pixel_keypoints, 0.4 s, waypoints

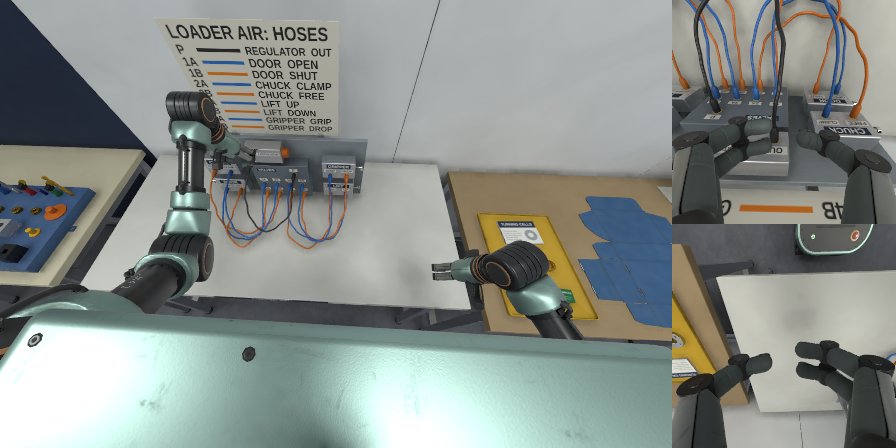R 314 138 620, 0 28 96, -100 -2 1, 22, tips 0 -20 129, 12 19 130, -12 19 130. L -304 -193 709, 2 22 97, -100 -6 3, 23, tips 0 20 129, 12 -19 130, -12 -19 131. Base. Camera 790, 0 -50 -87

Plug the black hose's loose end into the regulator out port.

R637567498620573498602572498t500499500i500501500m500500500 L350409379373430404385431404t500501500i500500500m500501500 B500500500
